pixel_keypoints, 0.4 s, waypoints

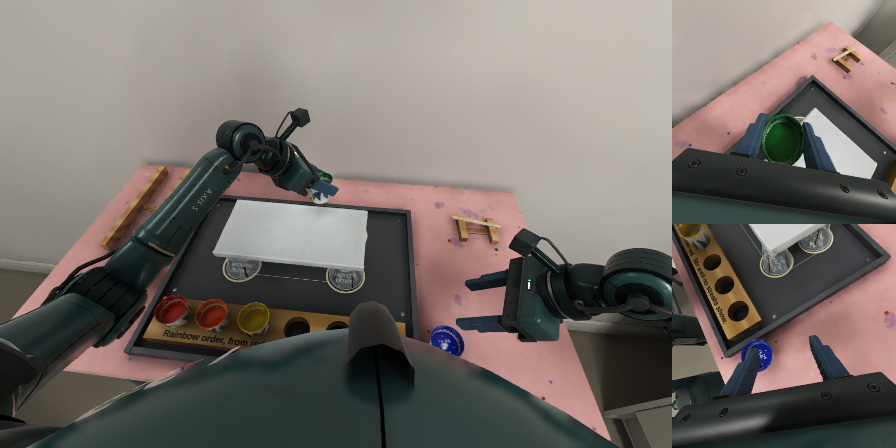R 221 131 480, -51 32 80, 44 -69 57, 65. L -22 -89 624, 63 21 75, 46 68 -57, 44. Base. Head 6 50. Camera 555, 0 -64 -77

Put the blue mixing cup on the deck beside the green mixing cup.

R694635502624707463615628479 L423470355482522353475488361 E500500
